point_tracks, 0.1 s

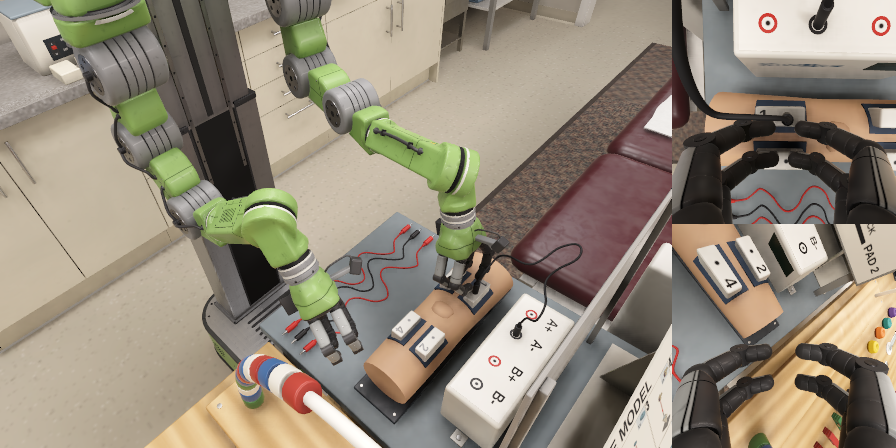R 19 205 742, 47 84 26, 12 24 -96, 22, tips 19 -19 131, 18 19 131, -18 19 131, -18 -19 131. L 253 113 877, 25 80 54, -71 53 -47, 18, tips 18 18 131, 18 -16 130, -18 -12 129, -18 12 129. Base. Camera 1566, -7 -71 -70
0: (311.6, 288.9, 0.710)
1: (345.1, 341.3, 0.762)
2: (348.7, 354.2, 0.721)
3: (0.019, -0.019, 0.131)
4: (0.018, 0.019, 0.131)
5: (-0.018, 0.019, 0.131)
6: (-0.018, -0.019, 0.131)
10: (459.2, 232.2, 0.812)
11: (459.4, 287.0, 0.868)
12: (470.7, 275.4, 0.886)
13: (0.018, 0.018, 0.131)
14: (0.018, -0.016, 0.130)
15: (-0.018, -0.012, 0.129)
16: (-0.018, 0.012, 0.129)
base: (0.000, 0.000, 0.000)

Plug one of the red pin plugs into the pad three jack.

0: (311.2, 288.4, 0.710)
1: (344.8, 340.9, 0.762)
2: (348.4, 353.8, 0.721)
3: (0.018, -0.018, 0.131)
4: (0.018, 0.020, 0.131)
10: (449.1, 210.9, 0.810)
11: (450.8, 267.0, 0.867)
12: (463.8, 255.5, 0.883)
13: (0.019, 0.018, 0.131)
14: (0.018, -0.018, 0.130)
15: (-0.018, -0.017, 0.130)
16: (-0.018, 0.017, 0.130)
